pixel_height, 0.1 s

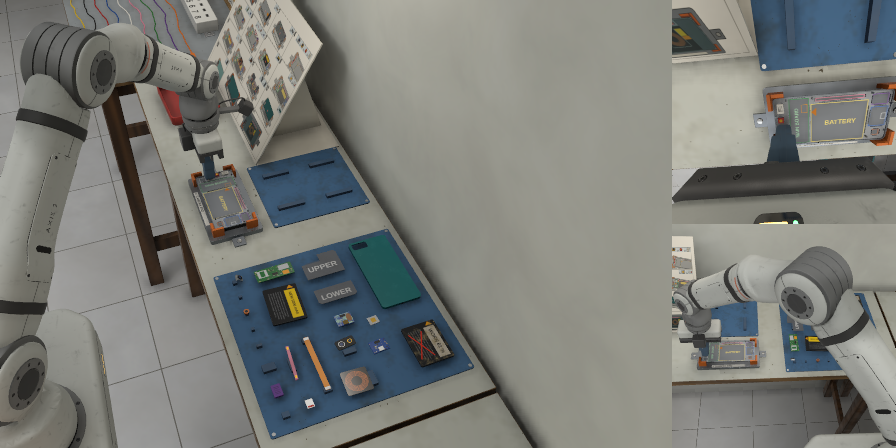R -240 930 1063, 0 100 0, 38 0 -93, 0. Camera 965, 1 71 70, 100 -2 0

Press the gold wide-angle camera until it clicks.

R208172034499500500500
